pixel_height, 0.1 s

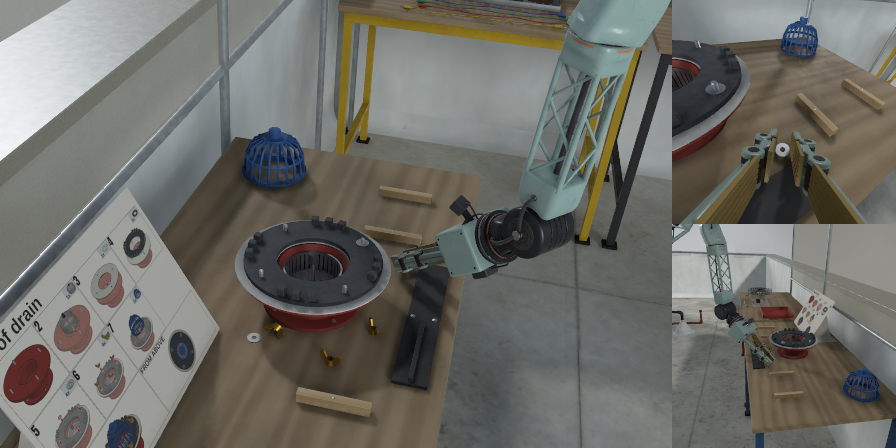R 190 896 1239, -50 64 59, 76 0 65, 22. Base. Camera 931, 3 55 83, 100 -5 0

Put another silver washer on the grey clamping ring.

R404241076499494500498 B500500500
